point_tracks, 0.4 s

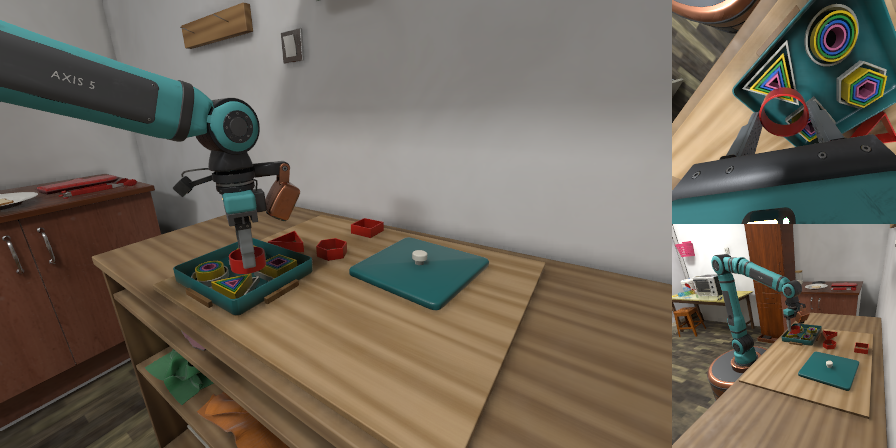R -165 53 603, 5 94 34, -37 -29 88, 63. Base. Camera 340, -5 -94 -34
0: (235.3, 188.3, 0.563)
1: (248.4, 260.9, 0.566)
2: (242.7, 244.0, 0.640)
base: (0.000, 0.000, 0.000)

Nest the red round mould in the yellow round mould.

0: (196.2, 188.0, 0.609)
1: (208.3, 254.8, 0.615)
2: (207.3, 240.1, 0.685)
